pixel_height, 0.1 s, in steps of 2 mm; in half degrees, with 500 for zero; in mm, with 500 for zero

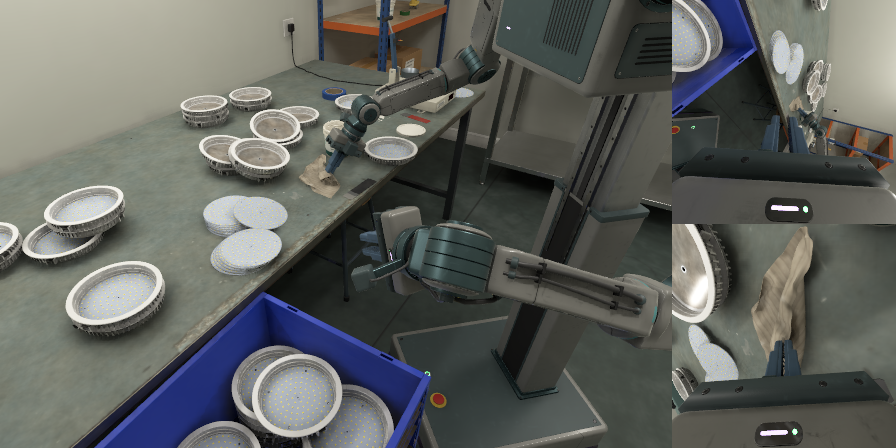R -21 619 1133, -50 86 -12, 78 51 37, 2. L 51 409 504, -39 51 77, -20 -86 47, 12. Camera 1412, 0 59 81, 100 1 0

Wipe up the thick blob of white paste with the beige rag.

R330168397500499499502 L369243501500500500500
